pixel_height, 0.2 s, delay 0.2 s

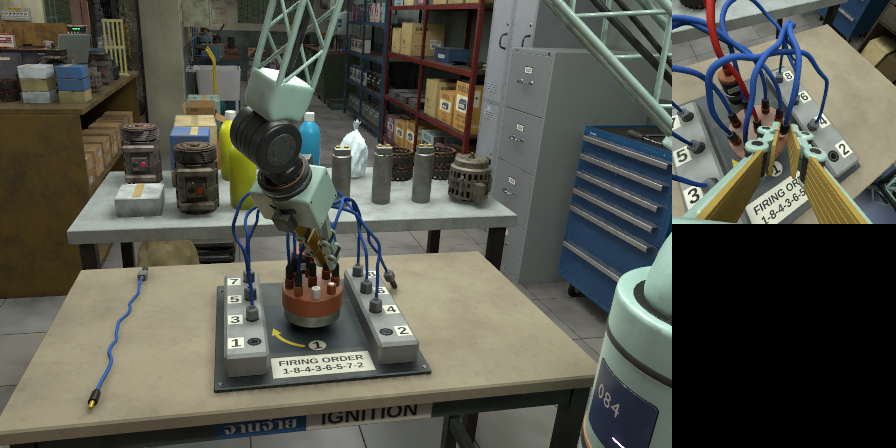R -6 452 1021, 28 81 52, 89 -2 -46, 14. Base. Camera 655, 1 35 94, 100 -3 0

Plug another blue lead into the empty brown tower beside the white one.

R327262186500499501486 B500500500
